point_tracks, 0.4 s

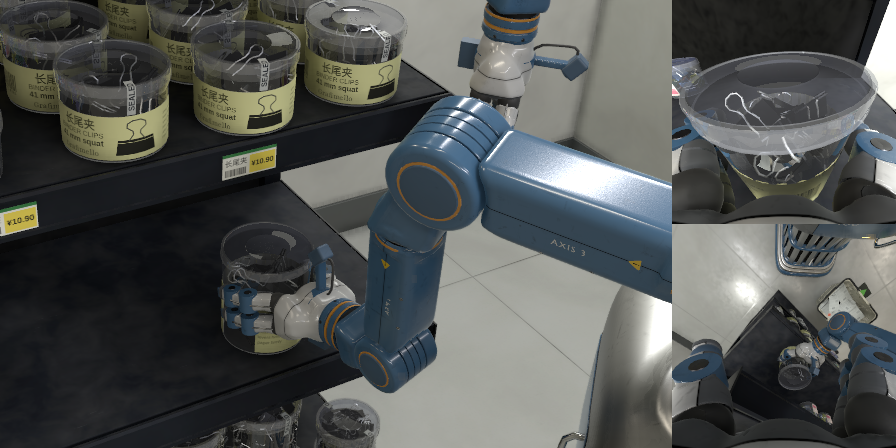R 179 -109 1275, -7 84 54, -28 51 -82, 115, tips 0 -72 116, 15 70 117, -15 70 117. L -77 80 1408, -66 -29 69, 75 -31 59, 102, tips 0 62 116, 15 -63 118, -15 -62 118. Camera 1689, 7 -84 -54
0: (508.3, 29.0, 1.209)
1: (501.4, 102.3, 1.330)
2: (482.0, 154.2, 1.220)
3: (0.000, -0.072, 0.116)
4: (0.015, 0.070, 0.117)
5: (-0.015, 0.070, 0.117)
10: (336.9, 320.7, 1.325)
11: (310.3, 270.5, 1.443)
12: (234.7, 304.2, 1.372)
13: (0.000, 0.062, 0.116)
14: (0.015, -0.063, 0.118)
15: (-0.015, -0.062, 0.118)

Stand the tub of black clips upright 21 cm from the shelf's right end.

0: (508.7, 29.0, 1.209)
1: (501.6, 102.2, 1.329)
2: (482.3, 154.1, 1.220)
10: (336.6, 321.9, 1.325)
11: (311.6, 270.9, 1.445)
12: (232.9, 306.0, 1.371)
13: (0.000, 0.065, 0.117)
14: (0.015, -0.066, 0.118)
15: (-0.015, -0.065, 0.119)
